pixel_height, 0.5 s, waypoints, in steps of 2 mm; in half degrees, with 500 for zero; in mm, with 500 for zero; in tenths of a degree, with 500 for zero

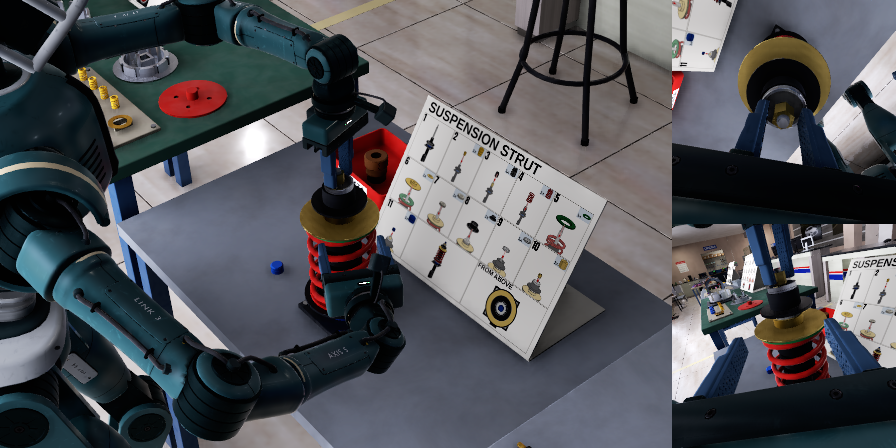R -20 1027 1218, -16 -1 99, 99 0 16, 80. L -39 979 1350, 0 100 1, -59 1 -81, 31. Base. Camera 2022, -3 63 78, 100 4 0

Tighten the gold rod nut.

R351248497500500500500 L336170523500421500500 B500500500
